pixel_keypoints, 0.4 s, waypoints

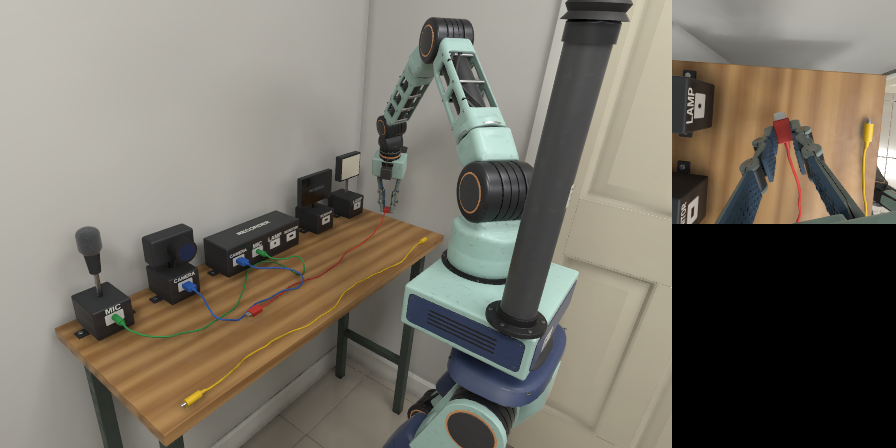R 167 -60 1428, 3 79 61, 95 17 -27, 20. Base. Camera 622, 4 -91 -42

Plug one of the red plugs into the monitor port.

R548415493536463487545463499 B500500500
